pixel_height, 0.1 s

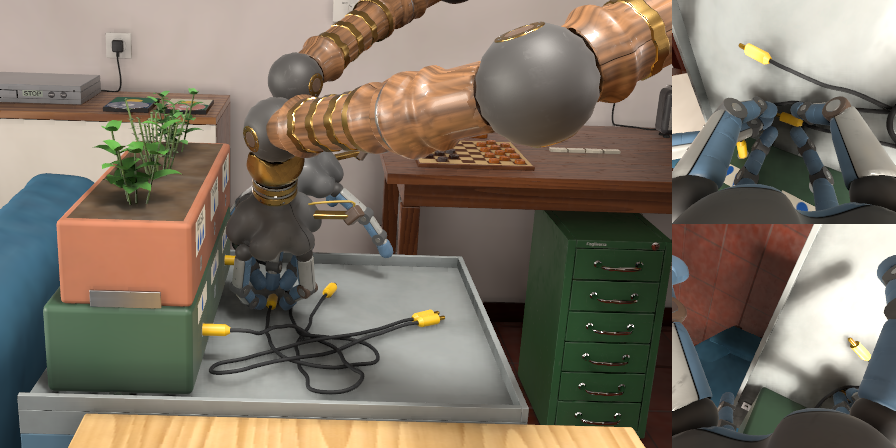R -34 468 1386, 7 98 20, -32 21 -93, 195, tips 0 -136 159, 137 0 162, 0 137 162, -139 0 162. L -75 483 1225, -3 92 39, 75 28 -60, 34, tips 0 27 179, 27 0 179, 0 -27 179, -27 0 178. Camera 510, 1 30 96, 100 -3 0

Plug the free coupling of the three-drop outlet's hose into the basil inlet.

R305245041500501500500t500500500i501500499m500501499r500500500 L272288027500500500501t500501500i501500500m500500501r499500500
